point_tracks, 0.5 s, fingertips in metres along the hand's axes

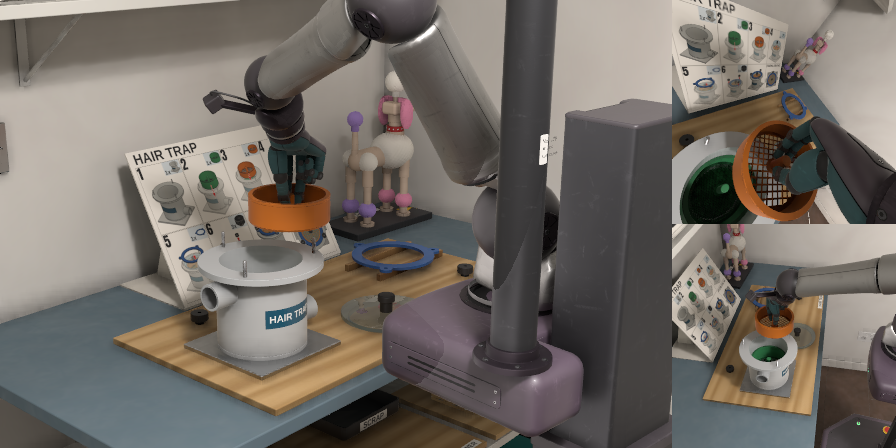R -75 -36 1607, 0 95 30, 28 -29 92, 8, tips 15 34 124, 24 57 125, 6 57 125, -10 43 56, -22 42 51. Base. Camera 685, 0 -96 -29
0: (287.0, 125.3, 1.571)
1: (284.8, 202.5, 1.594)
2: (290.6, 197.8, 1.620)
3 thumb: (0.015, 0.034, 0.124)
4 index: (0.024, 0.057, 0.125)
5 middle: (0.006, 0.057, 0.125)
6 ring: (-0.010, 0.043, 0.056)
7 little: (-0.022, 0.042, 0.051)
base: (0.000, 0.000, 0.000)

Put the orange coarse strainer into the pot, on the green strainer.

0: (257.1, 151.9, 1.553)
1: (256.8, 229.0, 1.579)
2: (259.7, 225.2, 1.598)
3 thumb: (0.014, 0.043, 0.122)
4 index: (0.023, 0.053, 0.124)
5 middle: (0.006, 0.054, 0.124)
6 ring: (-0.010, 0.042, 0.058)
7 little: (-0.021, 0.041, 0.052)
